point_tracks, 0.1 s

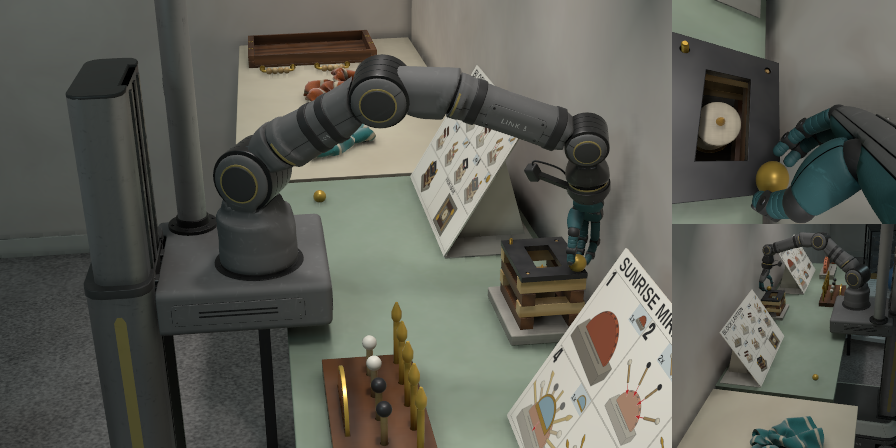R 387 53 1522, -17 97 14, 56 -2 83, 36, tips 12 15 104, 18 63 105, 3 64 105. Base. Camera 836, -3 -91 -42
0: (591.5, 182.9, 1.505)
1: (569.5, 256.8, 1.499)
2: (581.6, 255.2, 1.545)
3: (0.012, 0.015, 0.104)
4: (0.018, 0.063, 0.105)
5: (0.003, 0.064, 0.105)
base: (0.000, 0.000, 0.000)

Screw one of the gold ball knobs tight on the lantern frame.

0: (576.9, 182.6, 1.512)
1: (577.2, 259.1, 1.494)
2: (572.3, 255.2, 1.550)
4: (0.018, 0.064, 0.105)
